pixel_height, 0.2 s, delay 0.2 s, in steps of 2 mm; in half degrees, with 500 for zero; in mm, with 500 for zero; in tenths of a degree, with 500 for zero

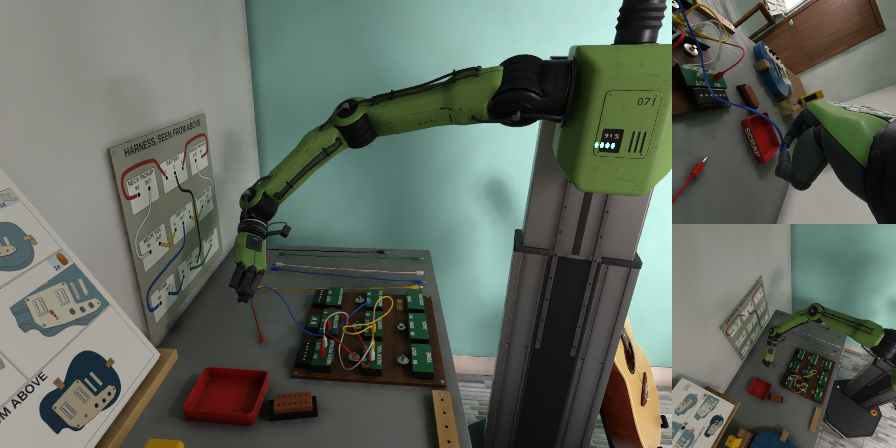R -205 481 756, -38 86 -33, 34 -20 -92, 0, tips 16 35 106, 19 54 109, 7 45 62, -10 44 55. Base. Camera 1412, -1 38 92, 100 2 0

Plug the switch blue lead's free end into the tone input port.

R237282487500501501500t502509495i503490494m500500500r500500500
